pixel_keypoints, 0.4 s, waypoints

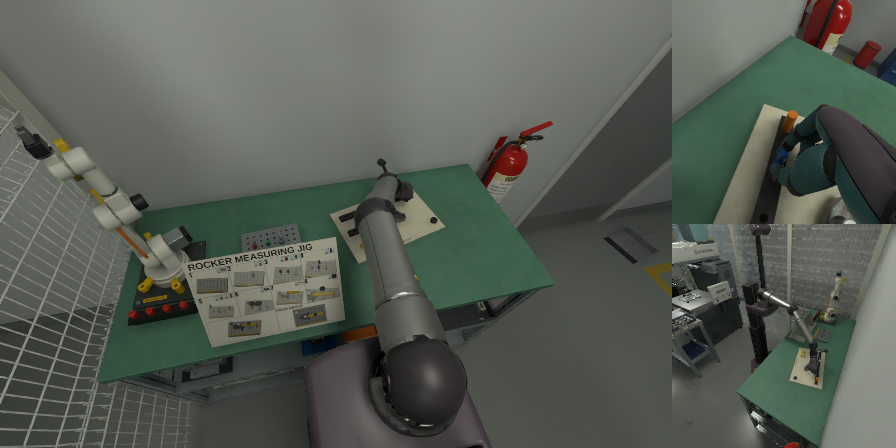R 258 -123 1205, -11 31 95, 94 -27 20, 2, tips 15 34 124, 16 58 125, 6 44 67, -10 40 59, -21 39 54. Base. Head -11 53. Camera 928, 0 -60 -80

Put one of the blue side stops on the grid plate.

R569435494559455495560454493t501513496i502488496m500501496r500501498l500501498
